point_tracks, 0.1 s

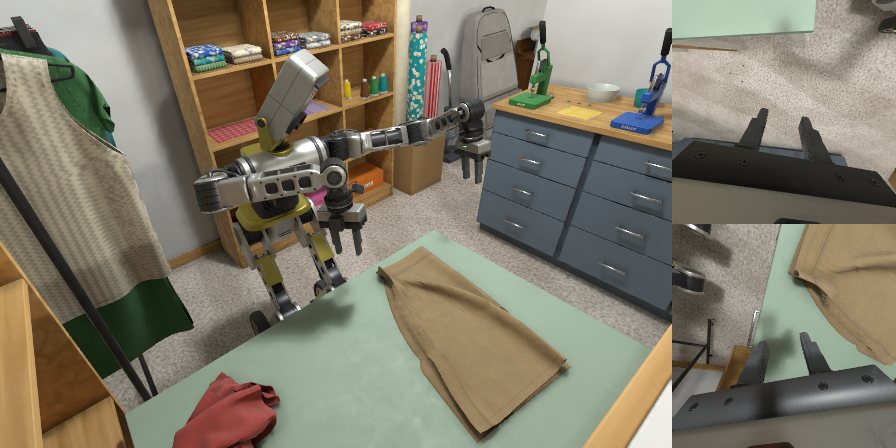R 32 65 959, 18 87 45, 91 3 -42, 44. L 429 -147 1178, 19 87 45, -37 -36 85, 44. Base. Camera 1523, -7 -82 -57
0: (339.3, 206.4, 0.904)
1: (336.2, 247.5, 0.972)
2: (359.3, 248.9, 0.946)
10: (470.5, 139.1, 1.124)
11: (464.5, 173.7, 1.205)
12: (478.4, 178.9, 1.151)
base: (0.000, 0.000, 0.000)

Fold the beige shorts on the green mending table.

0: (339.0, 206.0, 0.905)
1: (336.0, 247.2, 0.972)
2: (359.1, 248.4, 0.946)
10: (470.2, 138.9, 1.124)
11: (464.3, 173.4, 1.205)
12: (478.2, 178.6, 1.151)
base: (0.021, 0.001, 0.061)
